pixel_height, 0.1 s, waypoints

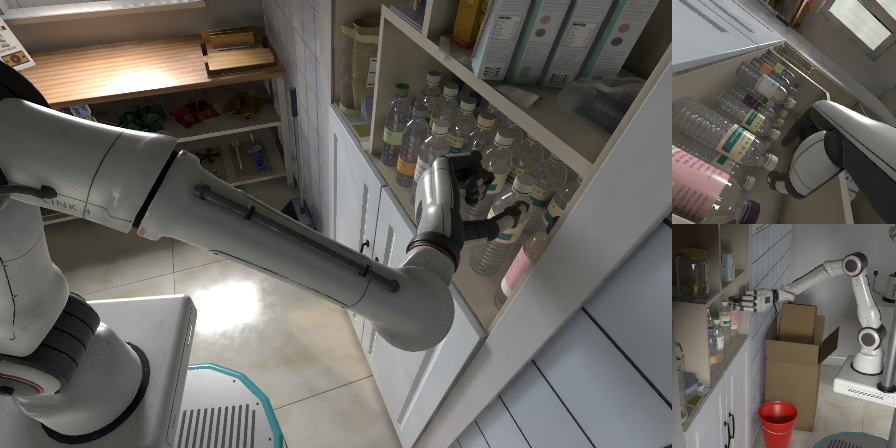R 262 393 440, 91 4 40, -40 -1 92, 33, tips 22 29 177, 21 104 178, 9 62 105, -14 57 94, -30 55 84. Base. Camera 613, 1 73 69, 100 -1 0

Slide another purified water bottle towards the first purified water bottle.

R513186220500500500492t500505500i500494500m500499499r500500500l500500500 B501500500
